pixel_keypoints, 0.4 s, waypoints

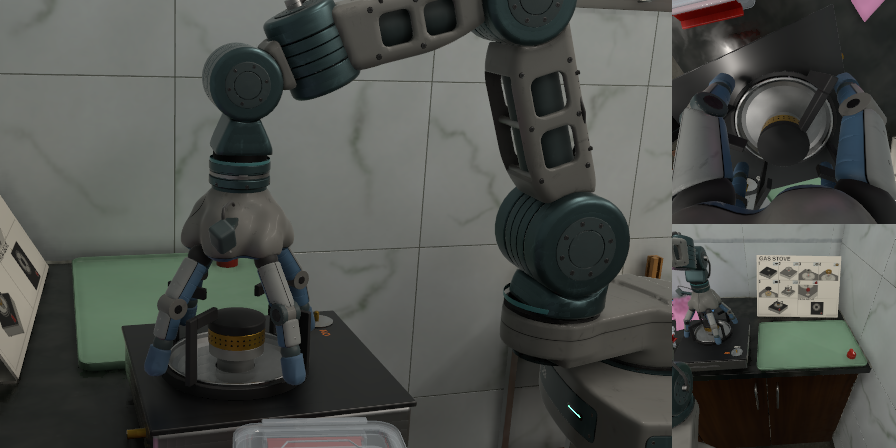R -102 116 902, -5 97 25, -68 -22 70, 160, tips 0 -92 158, 93 0 158, 0 93 158, -93 0 158. Base. Camera 453, 5 -97 -26

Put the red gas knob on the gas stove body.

R404422487446629497358567477t500520500i481500500m500481500r520500500 B500500500
